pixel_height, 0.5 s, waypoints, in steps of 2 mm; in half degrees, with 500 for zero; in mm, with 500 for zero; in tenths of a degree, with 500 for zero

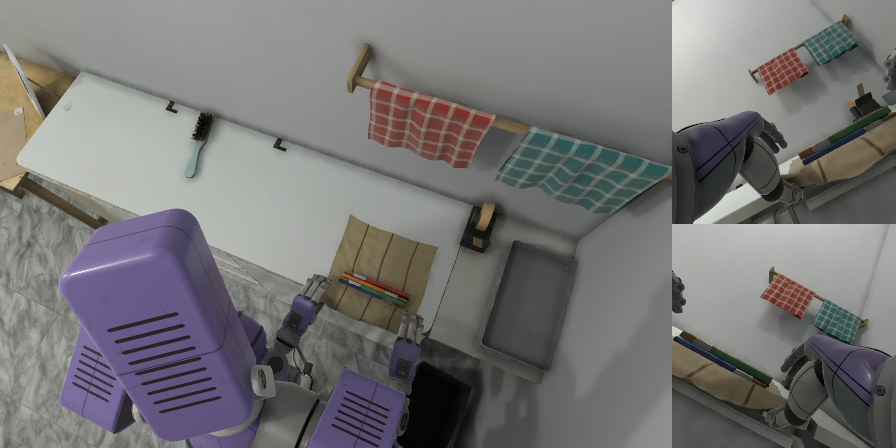R 83 1147 155, 19 57 80, 23 -82 53, 59, tips 15 10 124, 21 84 125, 4 84 125, -13 84 122. L -127 1145 246, 45 57 69, -23 82 -52, 60, tips 15 -9 125, 21 -84 125, 4 -84 125, -12 -85 122. Base. Camera 1965, -8 93 36, 100 8 0

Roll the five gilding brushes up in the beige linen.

R403325413499500501501t500500499i500499500m500499500r500500500 L323291413498500500499t500500500i500500500m500500500r500500500 B500500500
